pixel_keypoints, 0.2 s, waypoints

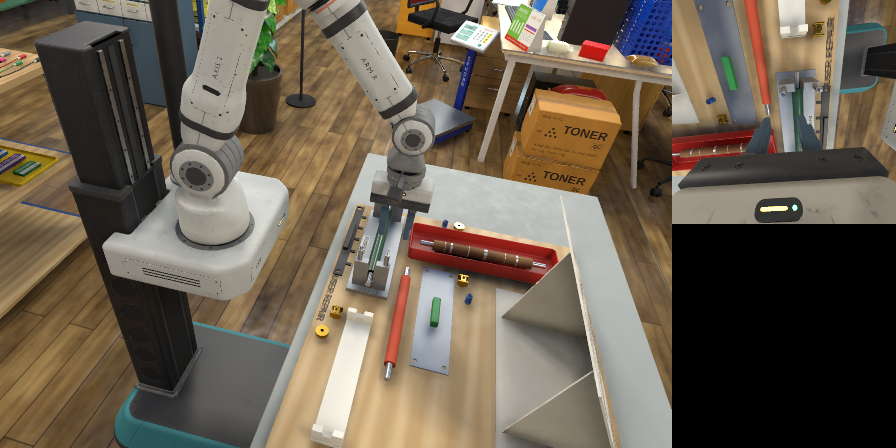R 118 12 916, -7 77 64, -97 -21 15, 37. Base. Camera 733, 7 -77 -63

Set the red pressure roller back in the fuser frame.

R574455448578536452549526452
